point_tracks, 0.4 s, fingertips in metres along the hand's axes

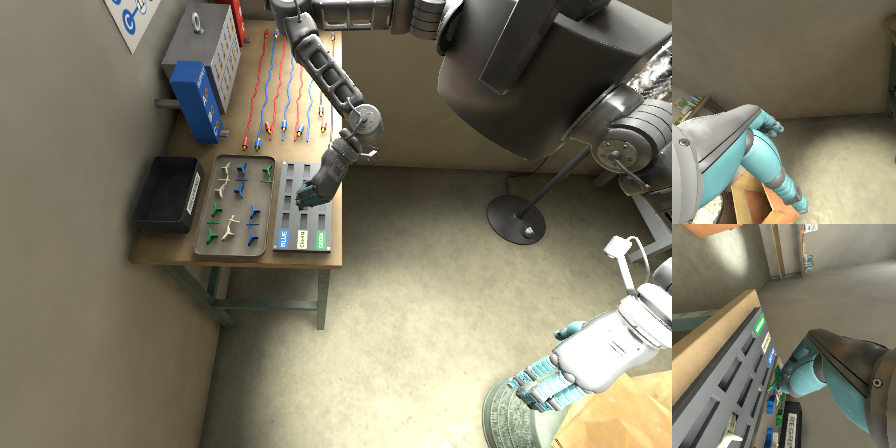R -83 -59 762, -77 32 55, -7 81 -58, 0, tips 15 41 125, 16 54 126, 7 44 67, -10 42 60. L 312 207 493, -5 50 87, 78 -52 34, 96, tips 15 12 123, 21 -106 124, 4 -106 125, -13 -107 122. Camera 700, 5 -50 -87
0: (339.7, 177.7, 0.696)
1: (300.4, 194.8, 0.767)
2: (299.2, 201.4, 0.756)
3 thumb: (0.015, 0.041, 0.125)
4 index: (0.016, 0.054, 0.126)
5 middle: (0.007, 0.044, 0.067)
6 ring: (-0.010, 0.042, 0.060)
10: (600.0, 345.5, 0.389)
11: (560.6, 334.6, 0.513)
12: (517.3, 385.1, 0.473)
13 thumb: (0.015, 0.012, 0.123)
14 index: (0.021, -0.106, 0.124)
15 middle: (0.004, -0.106, 0.125)
16 ring: (-0.013, -0.107, 0.122)

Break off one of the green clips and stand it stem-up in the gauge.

0: (364.6, 186.0, 0.687)
1: (323.1, 205.0, 0.757)
2: (322.8, 212.0, 0.745)
3 thumb: (0.017, 0.046, 0.123)
4 index: (0.016, 0.050, 0.125)
5 middle: (0.007, 0.044, 0.068)
10: (600.2, 345.7, 0.389)
11: (560.7, 334.8, 0.513)
12: (517.4, 385.2, 0.473)
